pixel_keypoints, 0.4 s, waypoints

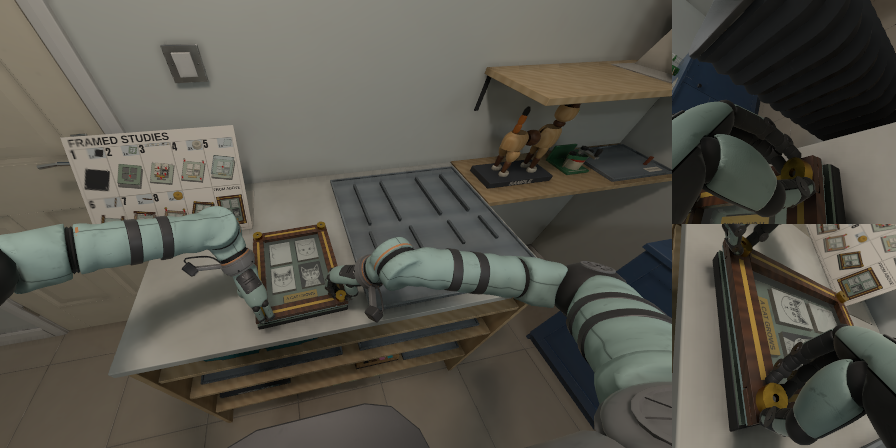R 11 162 588, -2 70 71, -86 -38 35, 15, tips 9 25 103, 21 53 105, 4 53 105. L -164 190 558, 0 69 72, -70 -52 50, 15, tips 16 -26 104, 20 -54 105, 5 -54 105. Base. Head -12 42. Camera 591, 1 -69 -72

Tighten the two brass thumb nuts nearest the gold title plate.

R506559499505611498502599501t510521492i497487495m500488495 L411585502425622498423635505t495479492i499509497m500511496 B500500500
